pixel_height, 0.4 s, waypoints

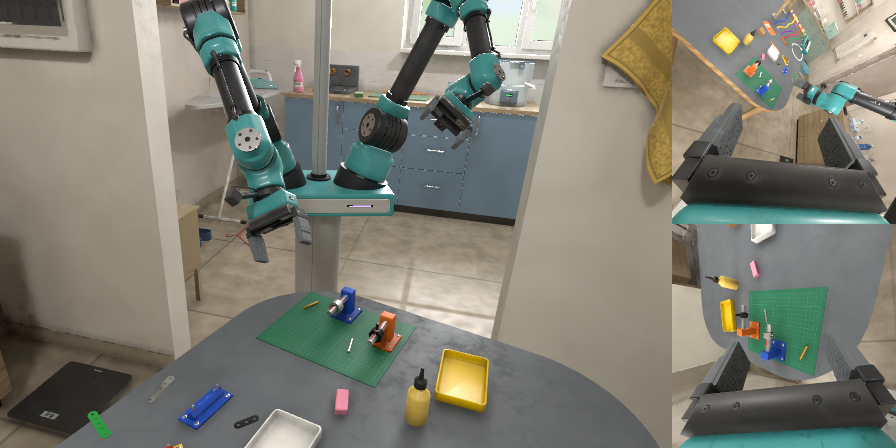R -91 387 798, 30 71 -64, -84 51 18, 94. L 267 191 1088, -44 33 -84, -77 -61 17, 94. Camera 536, 2 39 92, 100 -4 0

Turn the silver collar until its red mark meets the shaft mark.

R327266115504528488500 L442126345500500500500
